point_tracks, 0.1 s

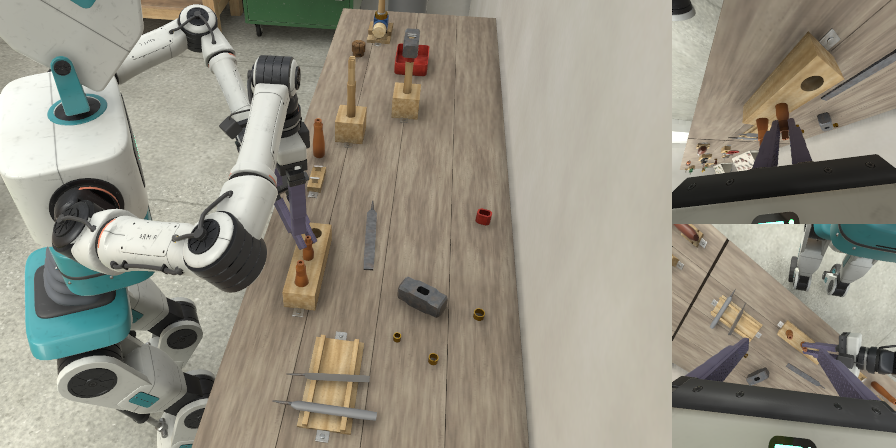R -90 -38 1090, 0 72 69, -36 -65 67, 128. L -65 38 1316, 45 89 2, 81 -41 42, 16. Base. Camera 1813, 0 -72 -69
0: (281.3, 149.0, 1.007)
1: (298.6, 228.7, 1.040)
2: (273.9, 178.0, 1.140)
10: (280.8, 191.2, 1.313)
11: (312.1, 236.6, 1.323)
12: (298.4, 243.6, 1.308)
base: (0.000, 0.000, 0.000)

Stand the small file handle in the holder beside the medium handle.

0: (281.5, 149.2, 1.007)
1: (298.8, 228.9, 1.040)
2: (274.0, 178.2, 1.140)
10: (281.3, 196.7, 1.324)
11: (311.2, 242.3, 1.333)
12: (299.8, 248.2, 1.321)
base: (0.000, 0.000, -0.001)
